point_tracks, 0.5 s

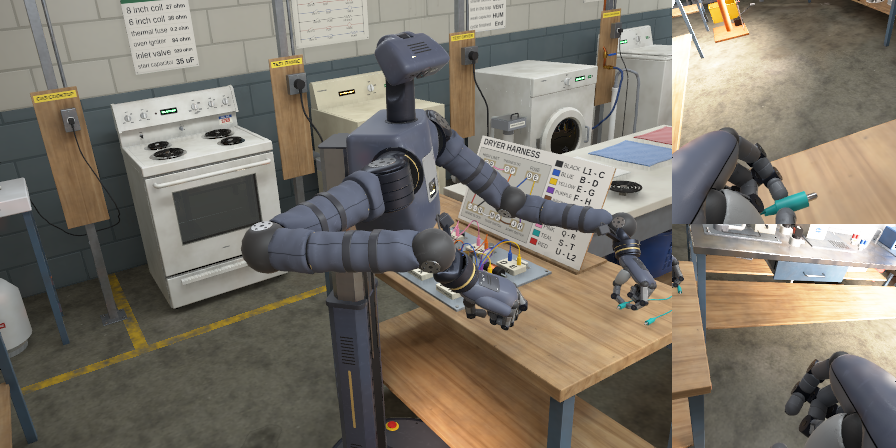R 290 174 1072, 14 73 67, 98 -1 -19, 13, tips 17 27 107, 17 67 108, 7 43 74, -10 40 66, -21 40 59. L 733 215 1481, -33 93 14, -48 -30 82, 0, tips 18 -35 106, 19 -56 107, 6 -45 64, -10 -42 57, -22 -41 51. Base. Camera 865, -8 -92 -38
0: (495.6, 273.8, 0.991)
1: (483.4, 317.5, 1.075)
2: (502.0, 317.8, 1.068)
3: (0.017, 0.027, 0.107)
4: (0.017, 0.067, 0.108)
5: (0.007, 0.043, 0.074)
6: (-0.010, 0.040, 0.066)
7: (-0.021, 0.040, 0.059)
10: (642.3, 264.0, 1.464)
11: (619.8, 306.0, 1.490)
12: (627.0, 309.3, 1.473)
13: (0.018, -0.035, 0.106)
14: (0.019, -0.056, 0.107)
15: (0.006, -0.045, 0.064)
16: (-0.010, -0.042, 0.057)
17: (-0.022, -0.041, 0.051)
base: (0.000, 0.000, 0.000)

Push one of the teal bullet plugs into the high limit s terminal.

0: (495.4, 273.8, 0.991)
1: (483.2, 317.5, 1.075)
2: (501.9, 317.8, 1.068)
3: (0.017, 0.027, 0.106)
5: (0.007, 0.044, 0.074)
10: (647.3, 212.6, 1.394)
11: (631.0, 257.4, 1.441)
12: (637.5, 260.5, 1.424)
13: (0.021, -0.055, 0.093)
14: (0.023, -0.037, 0.094)
15: (0.006, -0.045, 0.063)
16: (-0.011, -0.043, 0.056)
17: (-0.021, -0.042, 0.051)
